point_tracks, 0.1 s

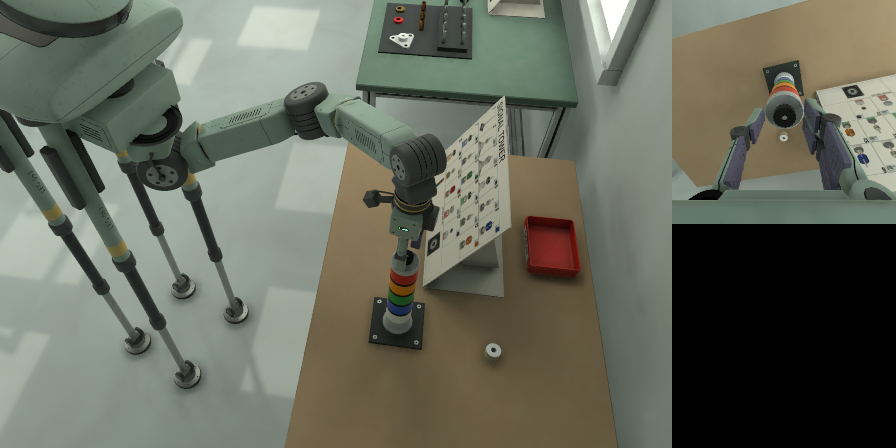R 133 53 1057, 2 62 78, 37 -73 57, 50. Base. Camera 1147, -2 -62 -78
0: (409.7, 210.4, 0.964)
1: (398.8, 264.7, 1.037)
2: (409.6, 236.9, 1.077)
base: (0.000, 0.000, 0.000)

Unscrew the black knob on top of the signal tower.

0: (408.6, 212.7, 0.968)
1: (401.0, 260.1, 1.051)
2: (406.7, 245.5, 1.072)
